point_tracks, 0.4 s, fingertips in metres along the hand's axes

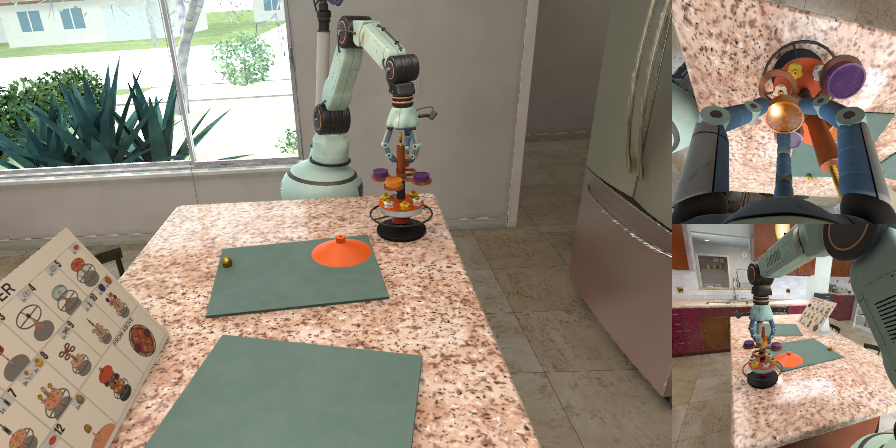R 200 -200 1472, 7 91 41, -36 41 -84, 40, tips 0 -27 146, 23 14 146, -25 14 146. Base. Camera 1590, -6 -91 -42
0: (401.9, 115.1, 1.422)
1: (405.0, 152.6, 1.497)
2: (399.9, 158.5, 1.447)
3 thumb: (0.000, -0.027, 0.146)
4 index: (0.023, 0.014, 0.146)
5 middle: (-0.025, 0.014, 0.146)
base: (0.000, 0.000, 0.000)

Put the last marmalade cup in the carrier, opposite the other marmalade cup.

0: (405.5, 118.4, 1.435)
1: (407.8, 156.0, 1.504)
2: (404.2, 160.6, 1.466)
3 thumb: (0.000, -0.015, 0.142)
4 index: (0.008, 0.007, 0.139)
5 middle: (-0.009, 0.005, 0.139)
